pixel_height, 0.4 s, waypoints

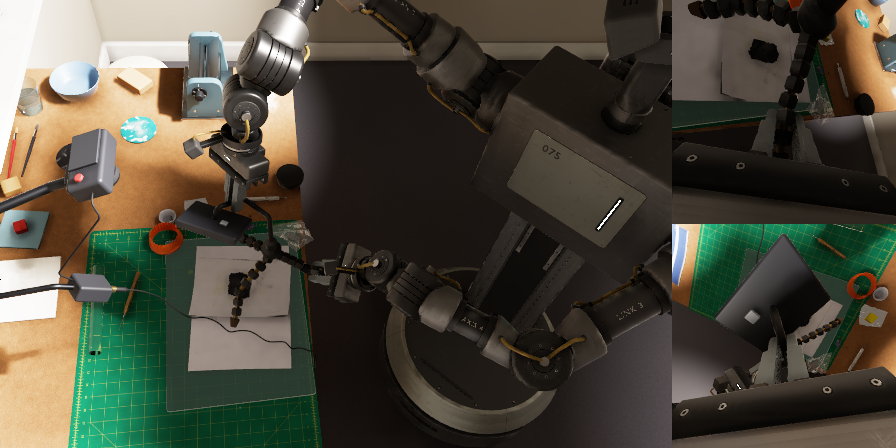R -108 950 665, -11 95 -28, -65 14 74, 9. L 55 1169 649, -63 68 37, 24 -29 93, 20. Camera 1270, 7 83 55, 100 -8 0

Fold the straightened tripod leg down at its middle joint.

R233201321501499501491 L315272097503499516480
